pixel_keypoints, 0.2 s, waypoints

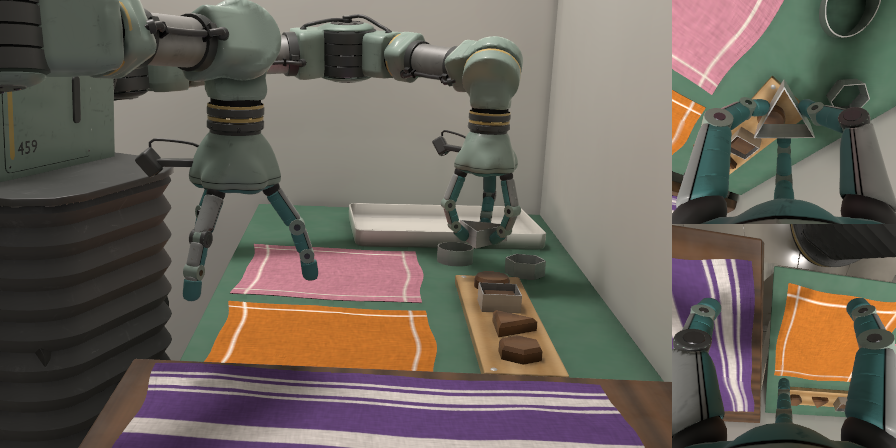R -110 47 1046, -3 97 24, 42 -20 88, 142, tips 0 -82 147, 71 41 147, -71 41 147. L 216 10 1433, -3 97 24, 31 -22 93, 37, tips 0 27 146, 23 -13 146, -22 -13 146. Base. Camera 433, 3 -97 -24

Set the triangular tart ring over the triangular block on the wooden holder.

R399401501 L649390501645504496641514505t500489496i486508494m514508494 B501499495
